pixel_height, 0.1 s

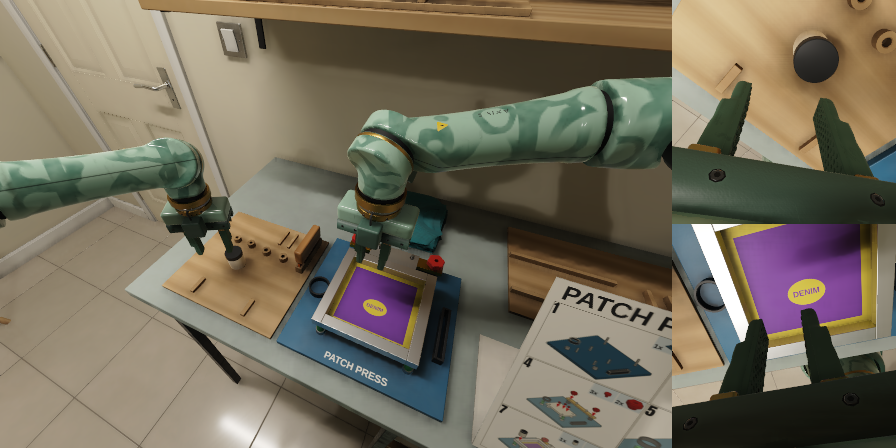R 62 373 289, 1 100 0, 91 -1 -41, 28. L -263 445 375, -1 100 0, 99 1 11, 50. Base. Camera 549, 0 71 71, 100 0 0

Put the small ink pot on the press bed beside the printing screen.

R394252212499500500500 L225243090501500499500
